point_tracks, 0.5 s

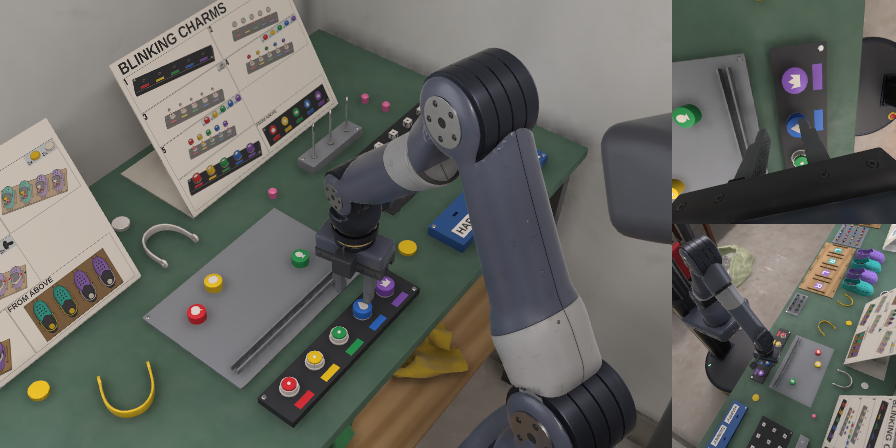R 29 102 1327, 1 69 72, 88 33 -34, 38. Base. Camera 1874, 0 -70 -71
0: (353.9, 236.1, 1.241)
1: (337.5, 281.8, 1.337)
2: (370.3, 295.0, 1.317)
base: (0.000, 0.000, 0.000)

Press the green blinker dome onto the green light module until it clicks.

0: (310.9, 199.8, 1.293)
1: (298.3, 245.8, 1.390)
2: (328.2, 259.5, 1.368)
